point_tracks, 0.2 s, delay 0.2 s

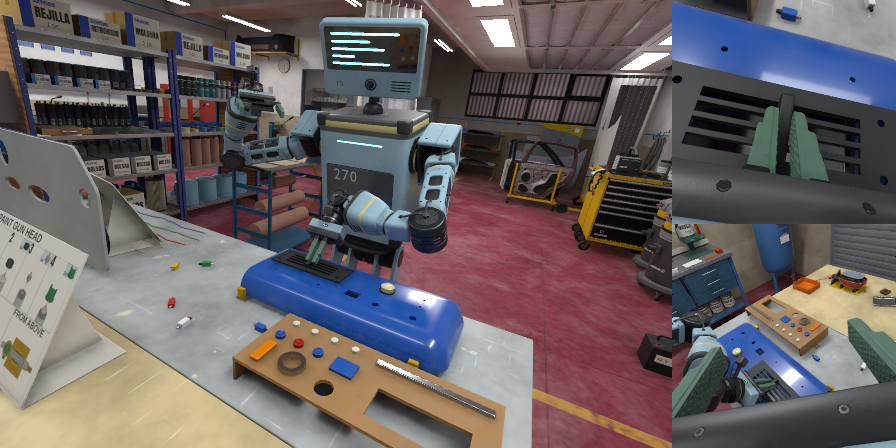R -223 -341 1010, 35 59 -72, -90 2 -43, 110. L -70 104 996, -42 82 -39, -86 -23 45, 12. Base. Camera 479, 8 -94 -33
0: (254.2, 97.5, 1.097)
1: (282.2, 112.8, 1.038)
2: (239.2, 107.5, 0.982)
10: (328.5, 224.7, 1.042)
11: (307.0, 256.4, 1.003)
12: (315.8, 259.3, 0.989)
base: (0.000, 0.000, 0.000)

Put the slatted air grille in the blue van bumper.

0: (254.2, 97.5, 1.097)
1: (282.2, 112.8, 1.038)
2: (239.3, 107.4, 0.982)
10: (328.4, 226.4, 1.044)
11: (308.5, 258.6, 1.002)
12: (314.1, 260.5, 0.993)
